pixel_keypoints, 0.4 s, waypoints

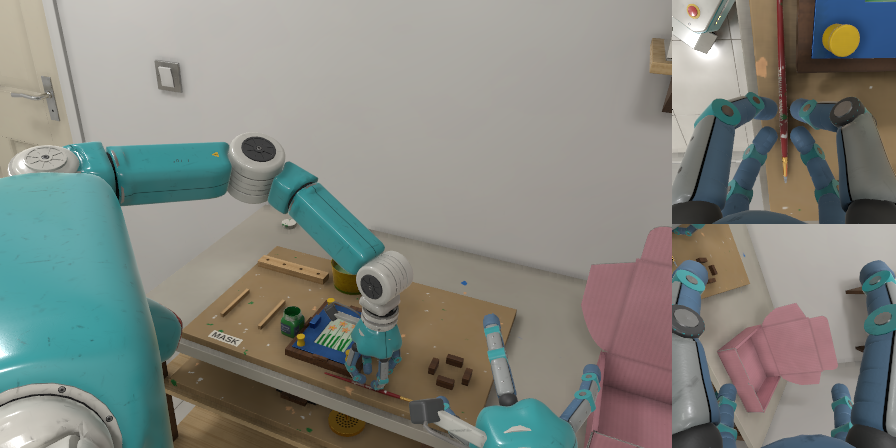R 173 162 563, 22 -26 94, 91 -29 -29, 126, tips 0 -73 123, 72 0 123, 0 72 123, -72 0 123. L 62 267 1020, -7 86 51, -31 -51 80, 19, tips 0 16 122, 16 0 122, 0 -17 122, -17 0 123. Base. Camera 771, 1 -88 -48

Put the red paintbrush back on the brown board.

R687863500 L582660464570729467581756461t500502501i502500501m500500500r499500501
